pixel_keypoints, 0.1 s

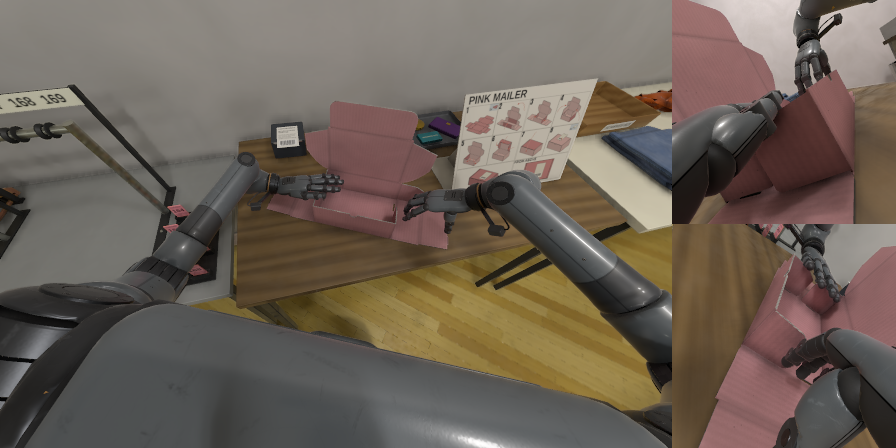R 260 -5 640, -4 49 87, -91 -37 17, 96, tips 17 -13 122, 29 106 123, 6 107 125, -18 107 121. L -59 -64 725, 59 52 62, -81 44 40, 27, tips 56 -104 74, 33 -141 99, 6 -153 101, -22 -143 98. Base. Head 12 58. Camera 1369, 0 -53 -85

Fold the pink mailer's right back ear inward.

R619457508618507501580479515t501501500i500500500m500500500r500500500 L456441525475481523488470521t505502500i500498498m500501501r501507507 B500500500
